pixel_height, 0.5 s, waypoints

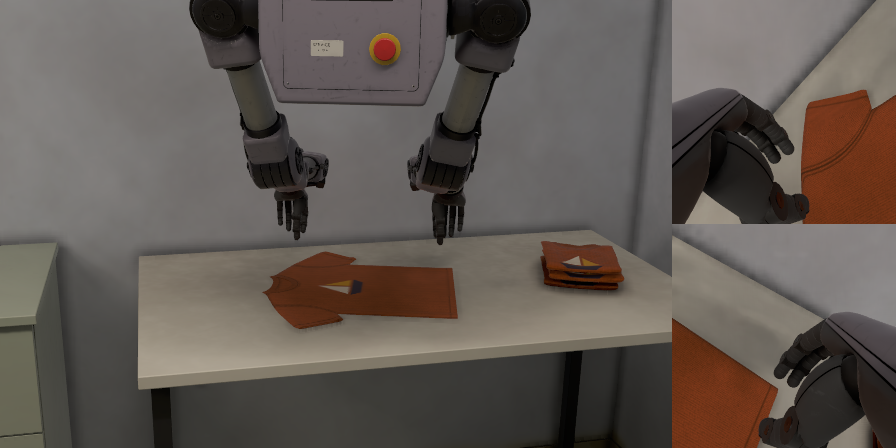R 256 619 2010, 0 100 0, 9 0 100, 40, tips 15 20 125, 23 74 125, 5 75 125, -13 75 122, -34 75 109. L -88 619 2042, 0 100 0, -9 0 -100, 40, tips 15 -20 125, 23 -74 125, 5 -75 125, -13 -75 122, -34 -75 109. Base. Camera 730, 0 28 96, 100 -1 0

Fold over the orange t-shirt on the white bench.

R438260047500500500499t500501500i500500500m500500500r500500500l500500500 L297255047500500500499t500499500i500500500m500500500r500500500l500500500 B500500500
